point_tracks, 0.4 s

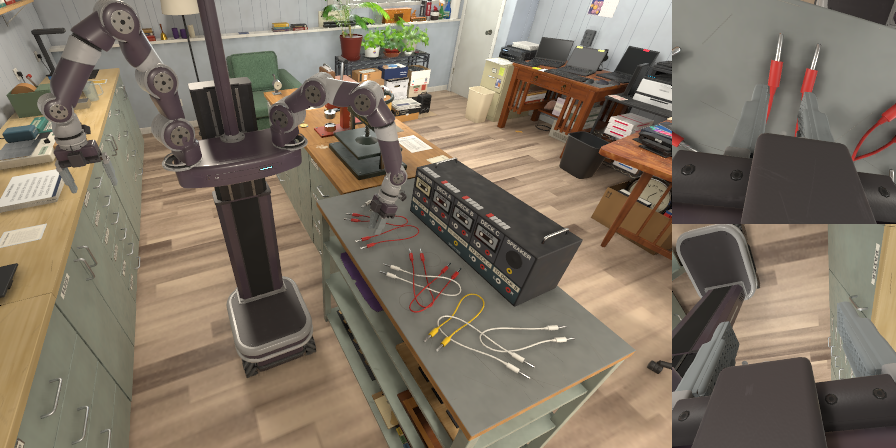R -709 -118 1018, 0 79 62, -92 24 -31, 94. L 145 16 1299, -28 83 48, -44 -55 71, 31. Base. Camera 889, 0 -79 -62
0: (73.9, 145.0, 0.943)
1: (114.7, 178.9, 1.035)
2: (70.6, 187.0, 1.000)
10: (385.0, 199.6, 1.242)
11: (370.2, 223.5, 1.318)
12: (377.3, 231.2, 1.281)
base: (0.000, 0.000, 0.000)

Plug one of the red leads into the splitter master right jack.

0: (73.8, 145.0, 0.944)
1: (114.6, 178.9, 1.035)
2: (70.5, 187.0, 1.000)
10: (385.4, 203.6, 1.249)
11: (369.6, 227.3, 1.321)
12: (376.6, 235.0, 1.285)
